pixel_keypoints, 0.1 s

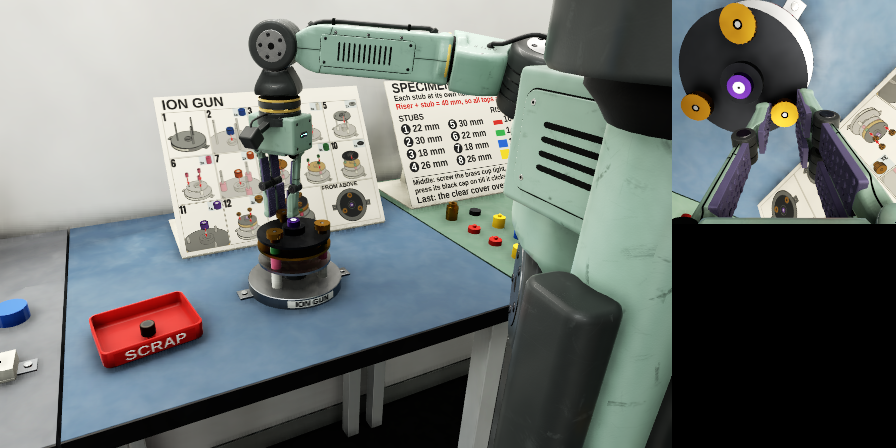R -85 -31 796, -1 92 40, -87 -20 45, 22. Base. Camera 418, 1 -92 -40

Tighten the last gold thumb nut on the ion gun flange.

R444361500456473503439467498 B500500500
